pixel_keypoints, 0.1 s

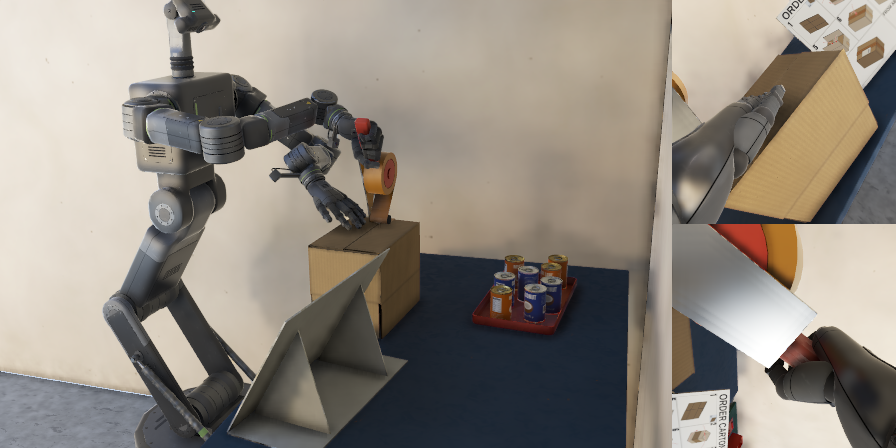R 79 -143 1867, 3 77 -64, 100 -7 -3, 0, tips 39 65 102, 20 41 66, 5 40 65, -10 36 62, -23 34 59. L -12 22 2046, 16 98 15, -60 -2 80, 28, tips 55 -104 74, 26 -141 100, 4 -153 102, -17 -145 97, -40 -122 85. Base. Camera 1592, -4 -95 -30

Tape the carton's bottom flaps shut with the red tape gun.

R529359500528411500536410500t495507497i501504488m500507492r500506488l501505485 L484441502484508505497510502t500500500i500497496m500500500r500500500l500500500 B500500500
